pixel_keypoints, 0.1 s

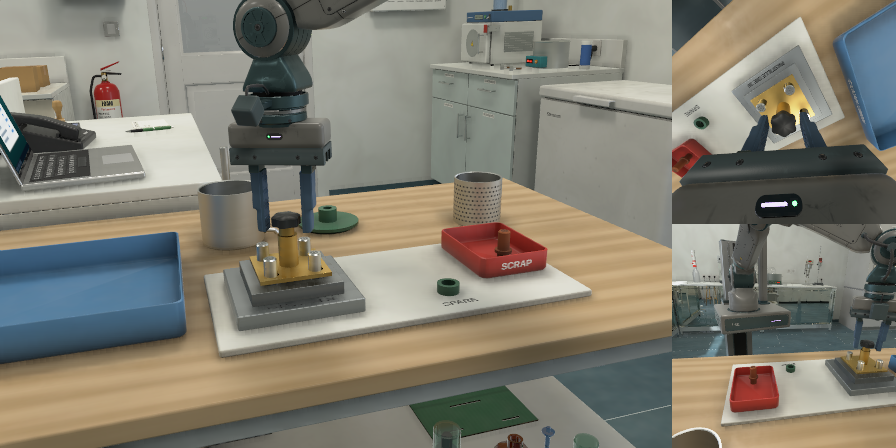R -61 -4 738, 4 95 31, -98 -2 19, 44. Base. Camera 333, -3 -95 -31

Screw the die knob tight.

R443345500459494505440493495 B500500500
